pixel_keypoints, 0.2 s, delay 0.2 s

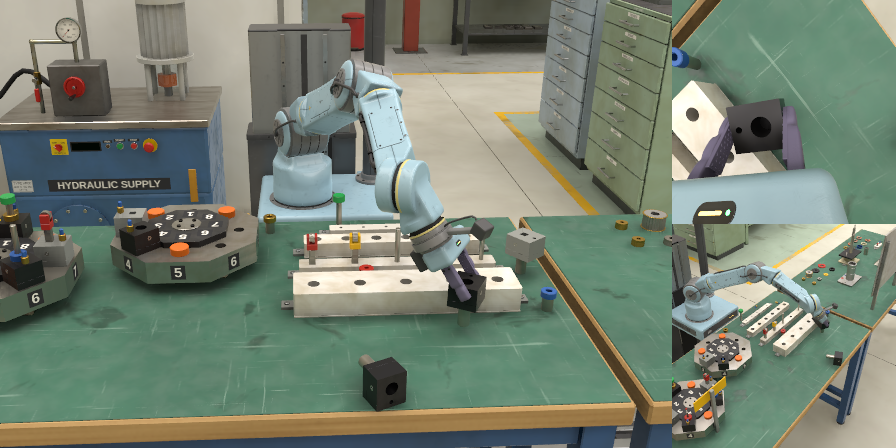R 202 107 1180, 51 86 10, -43 35 -83, 53. Base. Camera 655, 0 -92 -40

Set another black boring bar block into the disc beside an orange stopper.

R554438513594532502572552519
